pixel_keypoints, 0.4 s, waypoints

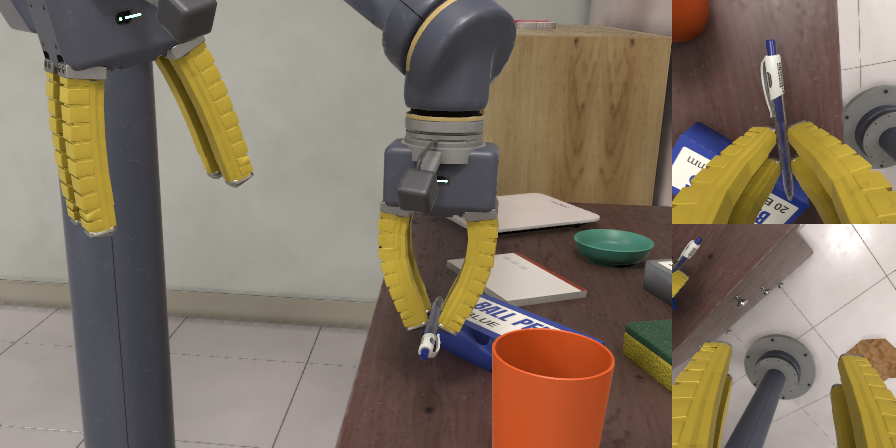R -122 -19 549, 16 90 40, -81 36 -47, 82. L 85 83 672, -2 97 24, -98 -7 20, 7. Camera 327, 0 -96 -28

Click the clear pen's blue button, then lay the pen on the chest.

R358273558458438553408500614 L648378582619569562641575557
